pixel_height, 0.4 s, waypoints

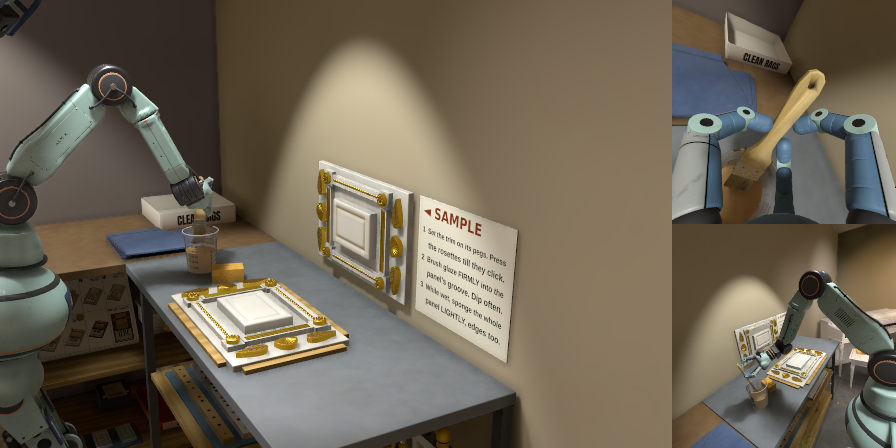R -414 536 2157, -1 33 94, 100 0 1, 23, tips 0 -22 132, 16 10 132, -16 9 132. Base. Camera 755, 0 27 96, 100 -1 0

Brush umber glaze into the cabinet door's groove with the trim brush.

R202207188500500500485t500504498i499496499m501496499 B500500500
